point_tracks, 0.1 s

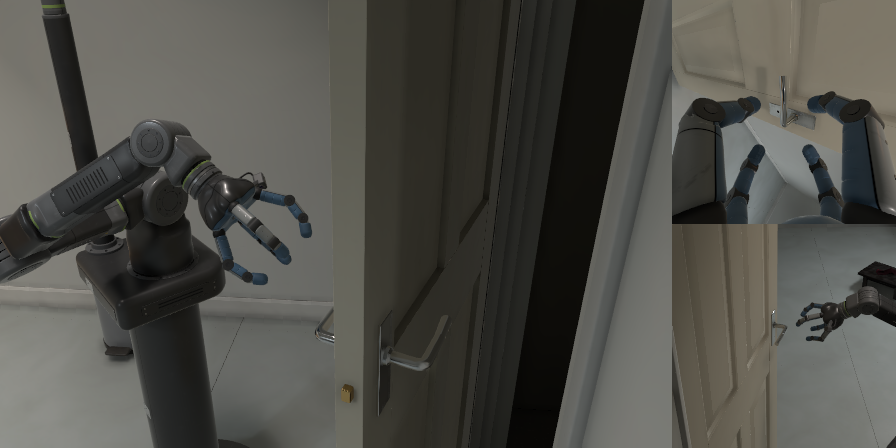R -81 44 861, 74 67 -9, 4 -17 -98, 77, tips 0 -47 147, 47 0 147, 0 47 147, -47 0 146. Camera 1503, -1 -90 -43
0: (222.9, 199.0, 0.872)
1: (282.3, 255.9, 0.909)
2: (278.8, 248.0, 0.813)
3: (0.000, -0.047, 0.147)
4: (0.047, 0.000, 0.147)
5: (0.000, 0.047, 0.147)
6: (-0.047, 0.000, 0.146)

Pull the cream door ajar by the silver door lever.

done
